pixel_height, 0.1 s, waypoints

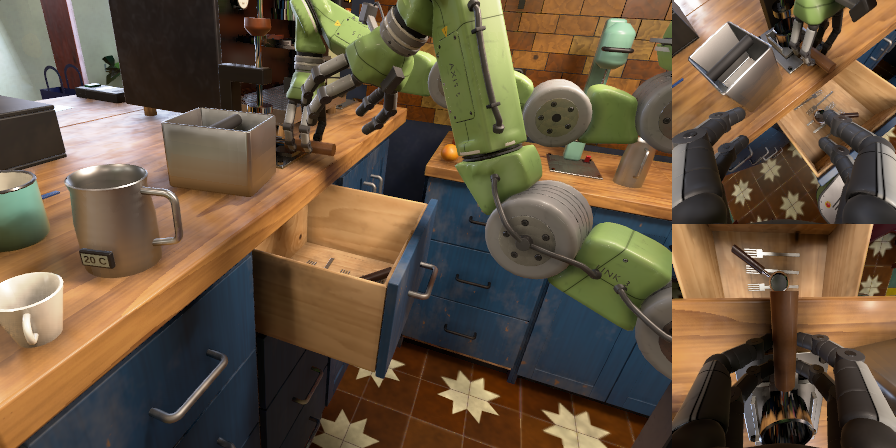R -53 253 861, -3 100 -8, -36 -9 -93, 19, tips 18 -16 146, 18 19 146, -18 18 146, -18 -17 146. L 13 136 645, -45 76 47, 85 20 49, 86, tips 18 51 147, 18 -51 146, -18 -51 147, -18 51 147. Camera 618, 3 46 89, 100 -6 0

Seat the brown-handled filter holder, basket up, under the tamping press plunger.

R304144366500500501485t500529484i501458474m501458473r500543472 L338113481501499501501t500500500i500500500m500500500r500500500
